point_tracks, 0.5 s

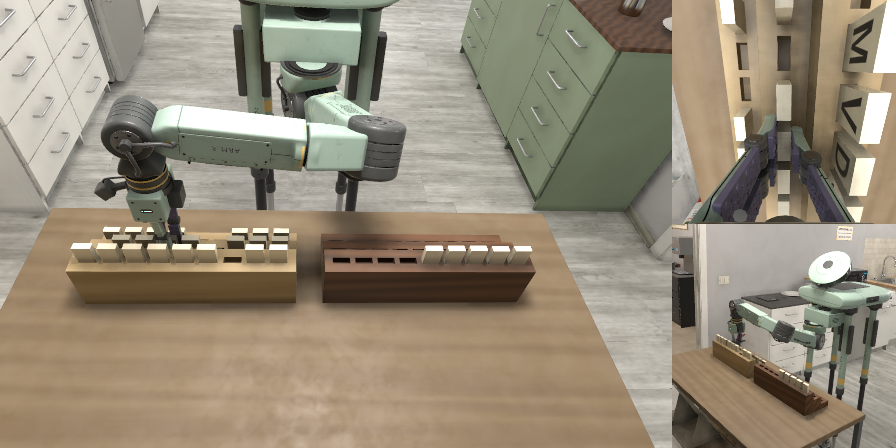R -302 30 822, -7 67 74, 4 74 -67, 11. Base. Camera 742, 7 -67 -74
0: (151.8, 191.5, 0.733)
1: (169.0, 232.9, 0.832)
2: (165.5, 246.2, 0.811)
base: (0.000, 0.000, 0.000)

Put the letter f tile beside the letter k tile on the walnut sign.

0: (146.5, 174.4, 0.705)
1: (164.2, 221.6, 0.801)
2: (161.7, 230.3, 0.787)
